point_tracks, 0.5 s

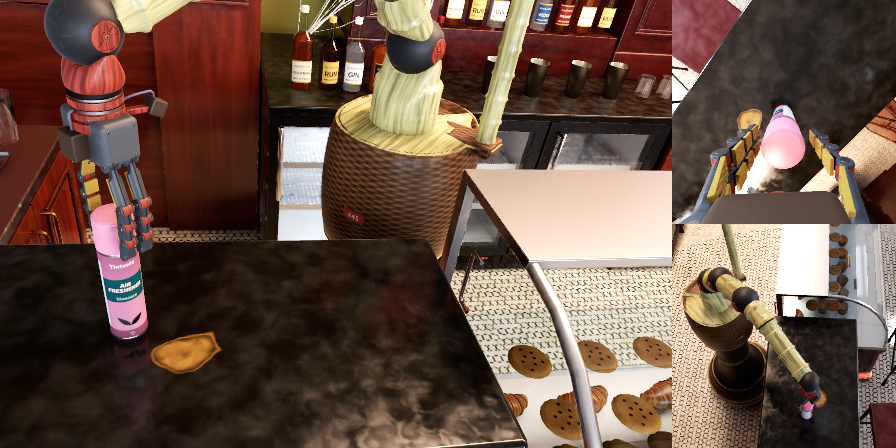R -310 8 774, -10 82 56, -78 -42 46, 80. Camera 656, 10 -82 -56
0: (102.9, 152.0, 0.707)
1: (136.1, 244.0, 0.751)
2: (93.4, 213.9, 0.798)

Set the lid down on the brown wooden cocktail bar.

0: (102.7, 152.7, 0.707)
1: (126.4, 237.7, 0.761)
2: (102.1, 220.5, 0.788)
